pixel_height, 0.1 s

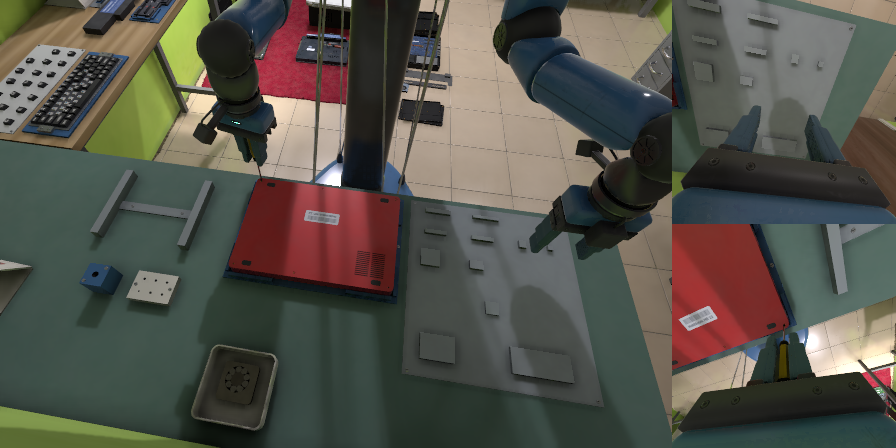R -150 529 474, 0 100 0, -94 0 34, 18. L 368 497 262, 0 100 0, 99 -1 -16, 63. Base. Camera 633, 1 86 52, 100 -2 0

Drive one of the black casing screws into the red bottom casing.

R254155103500500500483 L559245136 B500500500
